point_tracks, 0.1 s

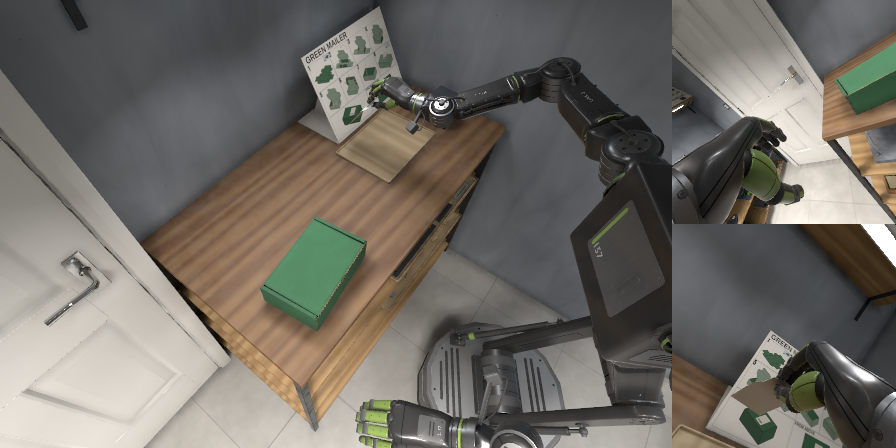R 110 -371 1137, -59 2 81, -52 -77 -36, 0, tips 15 39 123, 21 51 125, 4 52 125, -13 54 121, -28 49 109. L 89 352 675, -40 45 80, 88 42 21, 70, tips 15 -5 124, 21 -89 126, 4 -89 125, -12 -90 121, -27 -89 109. Base. Camera 1770, 0 -58 -82
0: (400.3, 88.0, 1.040)
1: (373.1, 103.1, 1.141)
2: (369.8, 97.2, 1.133)
3: (0.015, 0.039, 0.123)
4: (0.021, 0.051, 0.125)
5: (0.004, 0.052, 0.125)
6: (-0.013, 0.054, 0.121)
7: (-0.028, 0.049, 0.109)
10: (423.9, 416.0, 0.580)
11: (405.5, 426.7, 0.685)
12: (362.7, 411.3, 0.666)
13: (0.015, -0.005, 0.124)
14: (0.021, -0.089, 0.126)
15: (0.004, -0.089, 0.125)
16: (-0.012, -0.090, 0.121)
17: (-0.027, -0.089, 0.109)
base: (0.000, 0.000, 0.000)

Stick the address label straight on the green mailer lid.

0: (396.6, 102.2, 1.006)
1: (368.6, 115.4, 1.106)
2: (365.4, 109.3, 1.099)
3: (0.016, 0.045, 0.121)
4: (0.021, 0.047, 0.124)
5: (0.004, 0.051, 0.125)
10: (424.0, 416.4, 0.580)
11: (405.5, 426.9, 0.685)
12: (362.7, 411.5, 0.666)
